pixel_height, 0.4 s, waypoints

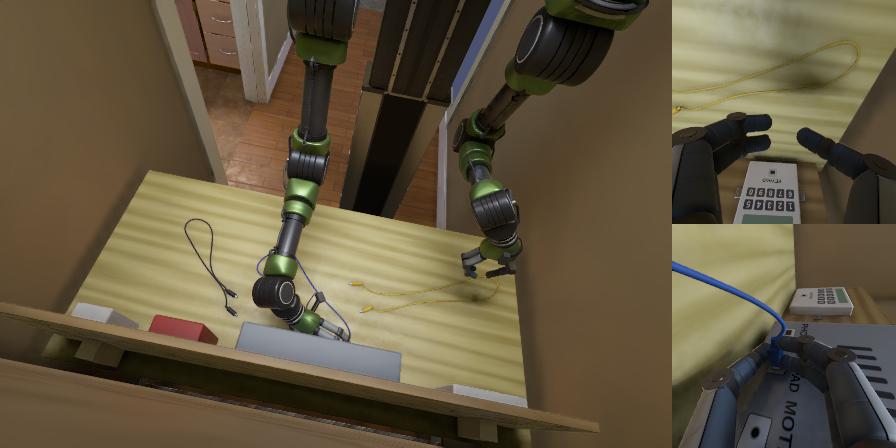R 109 884 154, 87 25 -43, 25 -97 -6, 5, tips 0 -21 149, 12 2 141, -12 2 141. L 464 808 326, -4 97 -24, 99 0 -17, 24, tips 0 21 130, 12 -20 131, -12 -20 131. Base. Camera 955, 9 87 49, 100 -10 0

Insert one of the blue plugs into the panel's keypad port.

R344346072499500500495t500530486i500481487m500481487 L479274147500500500501t500500500i500500500m500500500 B501500500
